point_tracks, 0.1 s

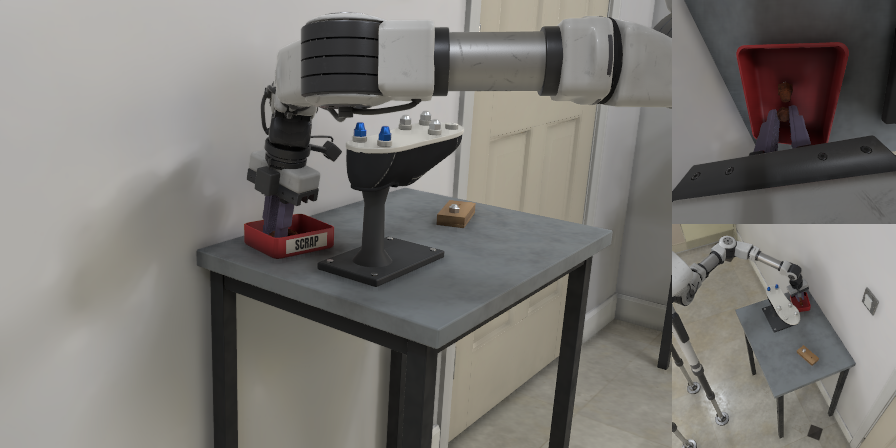R -97 13 1238, -16 89 42, 74 39 -55, 16. Base. Camera 392, 3 -96 -28
0: (284.5, 161.2, 1.189)
1: (266.4, 226.7, 1.248)
2: (282.0, 235.6, 1.229)
base: (0.000, 0.000, 0.000)

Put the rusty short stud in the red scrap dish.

0: (284.5, 160.5, 1.188)
1: (263.2, 224.3, 1.252)
2: (285.4, 236.9, 1.224)
